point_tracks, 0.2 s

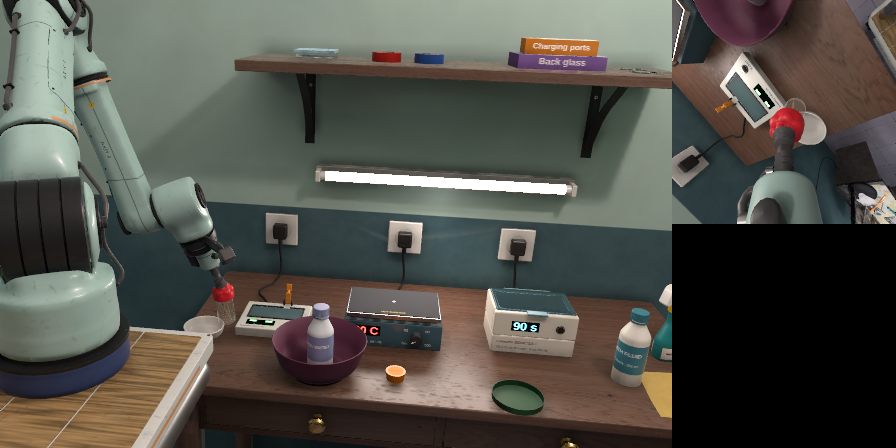R -227 121 1172, 27 81 52, -51 58 -63, 0. Camera 1415, 3 -94 -33
0: (196.6, 236.0, 1.110)
1: (223.7, 280.8, 1.179)
2: (217.3, 287.4, 1.166)

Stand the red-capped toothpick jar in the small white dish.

0: (187.5, 230.4, 1.136)
1: (211.1, 275.5, 1.206)
2: (205.6, 281.7, 1.191)
